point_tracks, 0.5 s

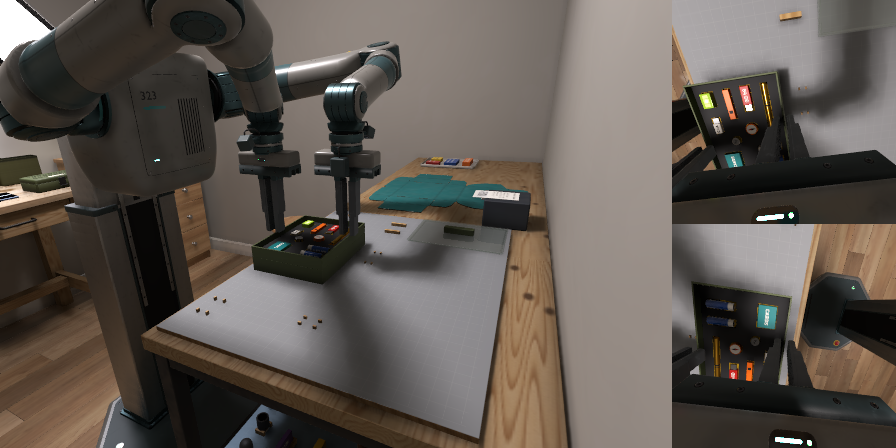R -136 3 836, 4 94 34, -89 -12 43, 13. L 27 10 800, 4 94 34, 90 12 -43, 13. Base. Camera 1180, -4 -94 -34
0: (269.2, 171.6, 0.795)
1: (280.5, 225.0, 0.829)
2: (268.6, 223.3, 0.843)
10: (346.3, 172.6, 0.760)
11: (354.7, 228.5, 0.793)
12: (340.9, 226.6, 0.807)
base: (0.000, 0.000, 0.000)

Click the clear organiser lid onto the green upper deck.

0: (266.2, 171.0, 0.733)
1: (276.8, 229.6, 0.763)
2: (267.3, 226.2, 0.784)
10: (368.1, 166.0, 0.773)
11: (380.0, 220.3, 0.810)
12: (357.3, 220.1, 0.818)
